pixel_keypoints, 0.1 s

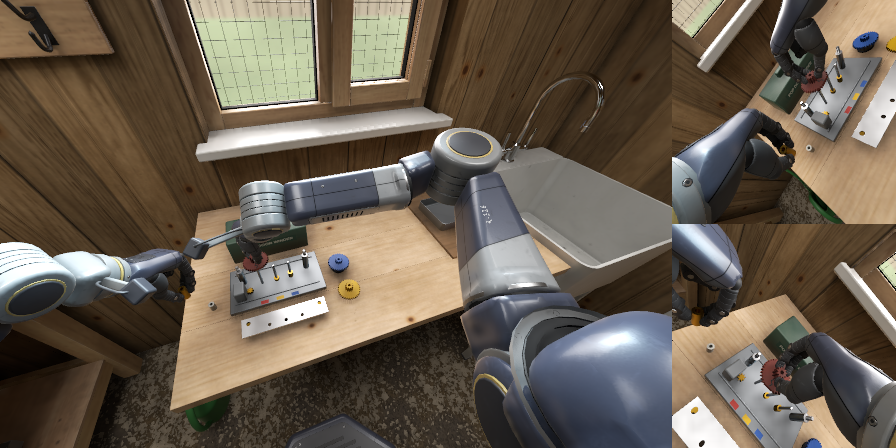R -185 74 537, 0 72 69, -62 -54 57, 8, tips 15 36 123, 24 61 125, 6 58 124, -10 41 58, -21 41 53. L -313 137 479, 0 72 69, -17 68 -71, 5, tips 15 -35 124, 24 -56 125, 6 -55 125, -10 -42 57, -22 -41 51. Base. Head -18 43. Camera 544, 0 -72 -69

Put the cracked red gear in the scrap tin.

R422472500435537504432528497t502512496i499494498m500497498r500501498l500500499 L315543499344605504350592494t501493498i499506498m500502499r499500500l500500500 B500500500
